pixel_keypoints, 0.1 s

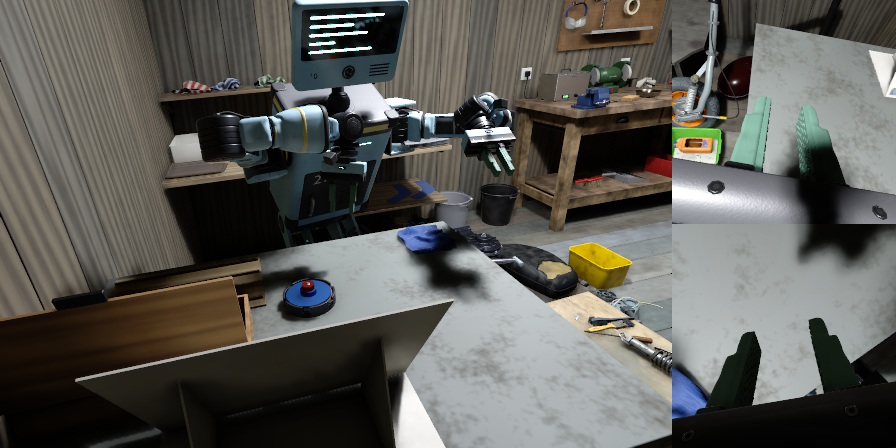R 16 -43 1046, -4 97 22, -98 -9 19, 40. L 383 -124 912, 14 79 -60, -99 10 -9, 22. Base. Camera 558, -7 -91 -42

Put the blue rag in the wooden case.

R519409519528477522507474525 L646367500 B500500500
